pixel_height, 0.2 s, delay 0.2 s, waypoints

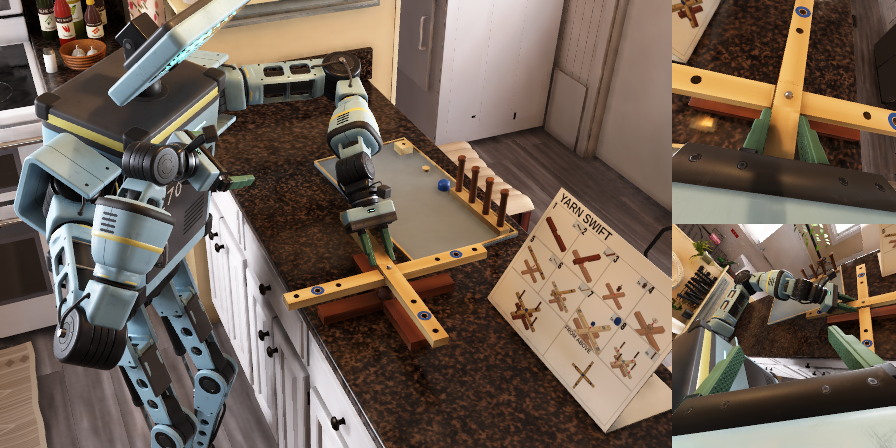R -199 799 1339, 51 40 76, 65 39 -65, 110. L 110 1111 1437, 28 70 -65, -92 2 -38, 34. Base. Camera 1209, 0 58 82, 100 -1 0

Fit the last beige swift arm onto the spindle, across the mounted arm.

R226158411500500500500 L380261088500500499466 B500500500
